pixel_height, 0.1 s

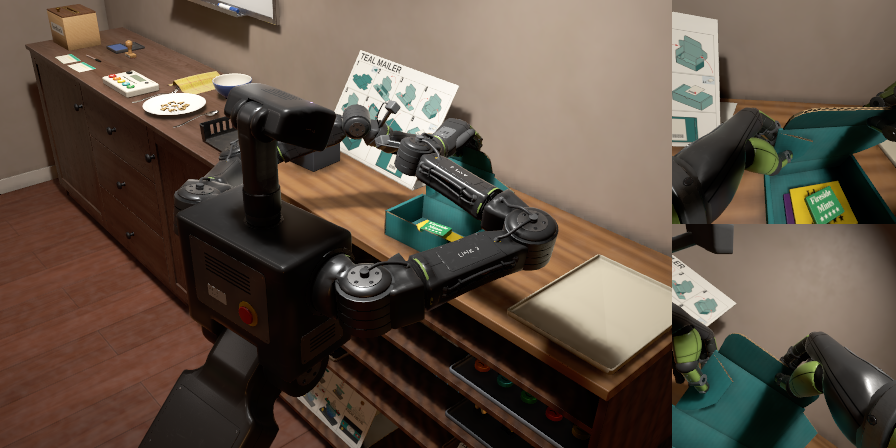R 275 648 1450, 46 71 54, 45 -71 54, 0, tips 16 41 124, 21 55 125, 4 53 125, -13 53 122, -28 56 109. L 226 742 1529, 55 70 -45, -65 1 -76, 1, tips 14 -41 123, 22 -55 124, 4 -58 124, -13 -59 122, -27 -56 109. Base. Camera 878, 0 50 87, 100 1 0

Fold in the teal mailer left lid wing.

R457156216511500491500t501516494i499489495m500493497r501497499l501499500 L431174129499499501499t502474488i499510495m500507497r501506498l500500500 B500500500
